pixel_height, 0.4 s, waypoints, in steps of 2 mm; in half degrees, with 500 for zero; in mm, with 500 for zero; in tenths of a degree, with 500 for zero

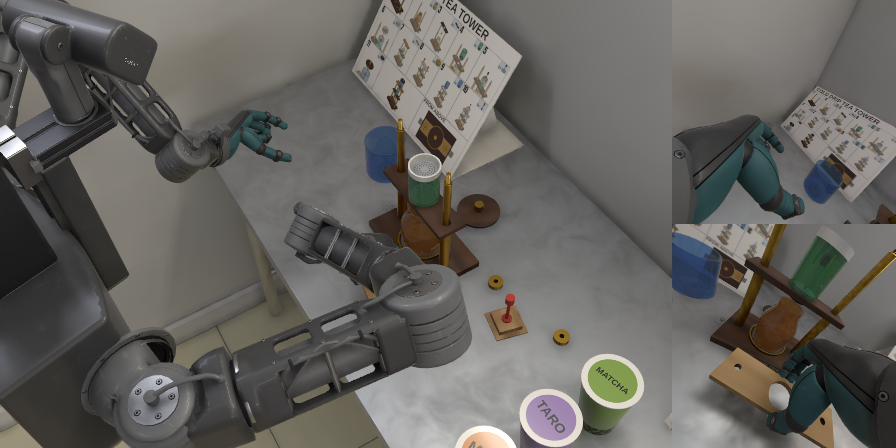R -23 1156 801, 0 100 0, 95 0 31, 51, tips 15 14 124, 24 79 125, 6 79 125, -10 41 57. L -184 1013 1016, 81 58 11, 13 0 -99, 47, tips 15 -4 124, 16 -89 126, 6 -44 74, -10 -40 66. Base. Camera 2010, -6 78 62, 100 8 0

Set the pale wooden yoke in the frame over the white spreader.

R376235477501499501486t501522496i499489499m499490498r499501499 L282140499500500501499t500500500i500500500m500500500r500500500 B500500500
